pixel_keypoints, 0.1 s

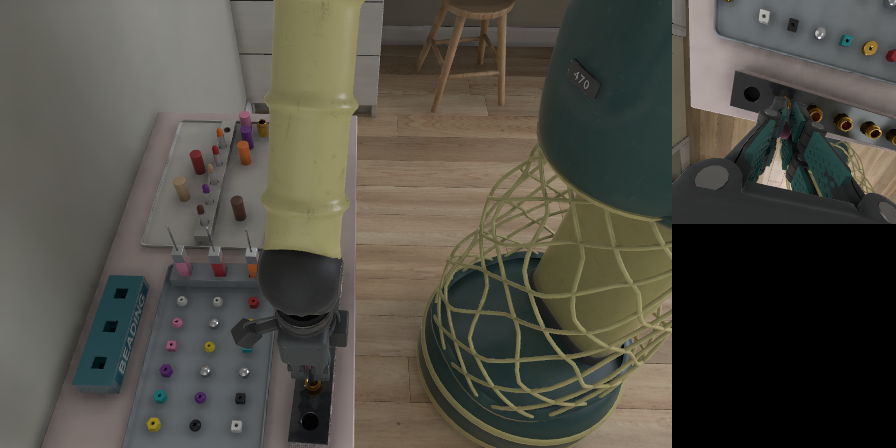R -34 189 718, 1 61 79, 8 -79 61, 7. Camera 796, 0 -61 -79

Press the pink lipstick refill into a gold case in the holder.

R470651507473722509475701503
